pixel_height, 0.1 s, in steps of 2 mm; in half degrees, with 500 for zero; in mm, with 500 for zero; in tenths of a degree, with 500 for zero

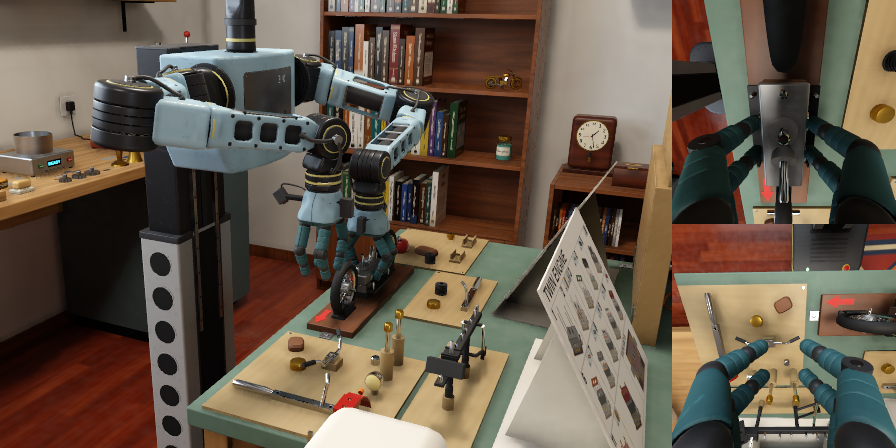R -15 400 1061, 0 100 0, 41 0 91, 32, tips 19 -24 131, 19 24 131, -19 24 131, -19 -24 131. L 75 502 1319, 0 100 0, 91 0 -41, 44, tips 19 30 130, 19 -30 131, -19 -30 131, -19 30 131. Base. Camera 1370, 1 29 96, 100 -2 0

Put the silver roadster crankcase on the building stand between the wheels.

R342263481499500497501t500500500i500499499m500499499r500501499 L366265436500500500518t500508501i500492500m500492500r500508500 B500500500
